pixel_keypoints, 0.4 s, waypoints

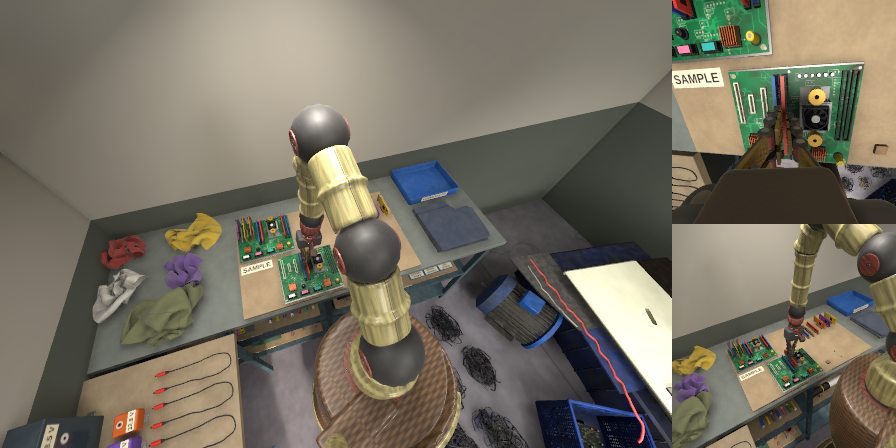R -129 146 1066, -16 62 76, 94 -13 31, 4. Base. Camera 1044, 0 -59 -81

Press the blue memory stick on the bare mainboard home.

R471529511468552512471552508
